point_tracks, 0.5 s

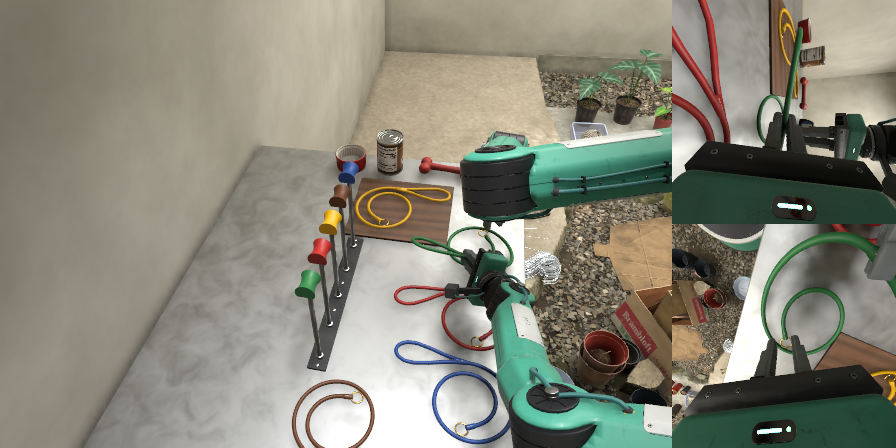R 374 -4 1235, 7 73 68, -94 27 -20, 21. L 294 74 1156, -15 -38 91, 21 -91 -35, 8. Camera 942, -7 -72 -69
0: (499.6, 181.7, 1.153)
1: (499.8, 218.9, 1.239)
2: (484.5, 223.6, 1.231)
10: (489.6, 282.6, 1.046)
11: (468.9, 250.7, 1.151)
12: (465.2, 261.9, 1.161)

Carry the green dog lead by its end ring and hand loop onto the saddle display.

0: (497.7, 193.0, 1.180)
1: (498.2, 228.9, 1.265)
2: (482.8, 233.1, 1.258)
10: (489.6, 282.7, 1.046)
11: (468.5, 252.1, 1.152)
12: (465.7, 260.5, 1.159)
